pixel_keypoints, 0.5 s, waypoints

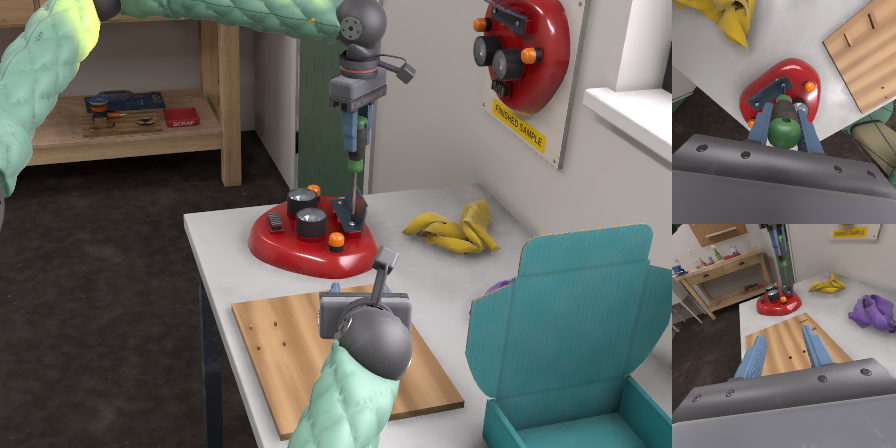R 30 92 1203, -5 -22 97, 100 2 6, 50. L 37 -146 1572, -1 89 45, -57 37 -74, 32. Camera 1608, 4 -88 -47

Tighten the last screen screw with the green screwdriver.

R529644500495600500547601500 L521276498522376508517370493
